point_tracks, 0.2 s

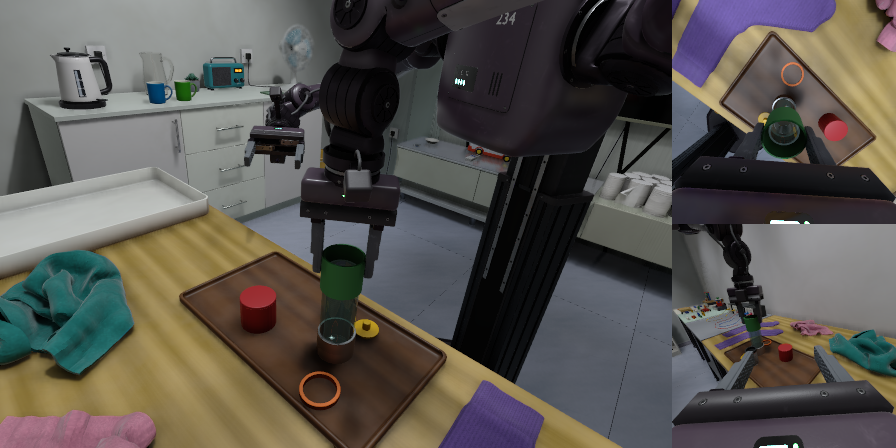R -123 -123 728, 2 58 -81, -100 -5 -6, 85. L 10 52 487, -7 88 46, -99 -10 4, 56. Base. Camera 427, 7 -89 -46
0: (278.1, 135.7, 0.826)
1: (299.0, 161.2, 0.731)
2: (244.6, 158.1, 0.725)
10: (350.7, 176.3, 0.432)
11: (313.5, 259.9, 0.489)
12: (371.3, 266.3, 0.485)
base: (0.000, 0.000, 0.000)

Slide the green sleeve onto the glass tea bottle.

0: (278.0, 135.8, 0.826)
1: (298.9, 161.3, 0.731)
2: (244.6, 158.2, 0.725)
10: (350.1, 181.4, 0.434)
11: (316.9, 264.4, 0.491)
12: (366.9, 269.9, 0.488)
